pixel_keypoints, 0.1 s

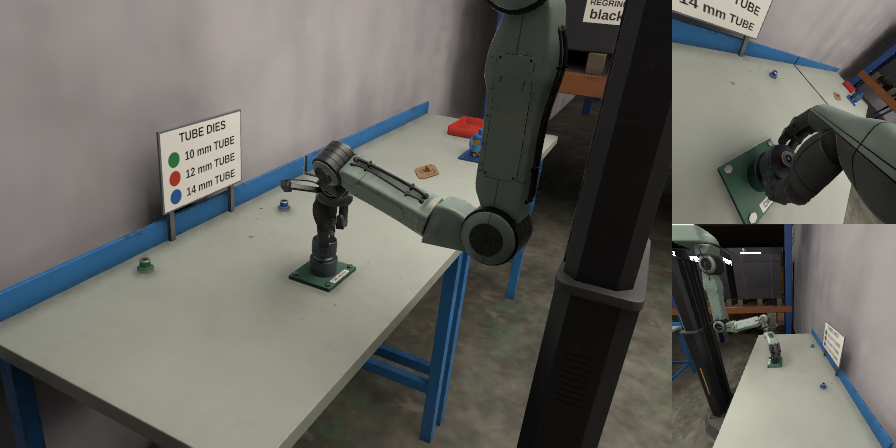R -26 40 1372, -4 91 40, 5 -40 91, 62, tips 19 15 149, 31 96 150, 8 97 150, -13 48 78. Camera 684, 6 -91 -41

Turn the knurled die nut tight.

R490452500492535503484514497t500500500i500500500m500499500r500500501
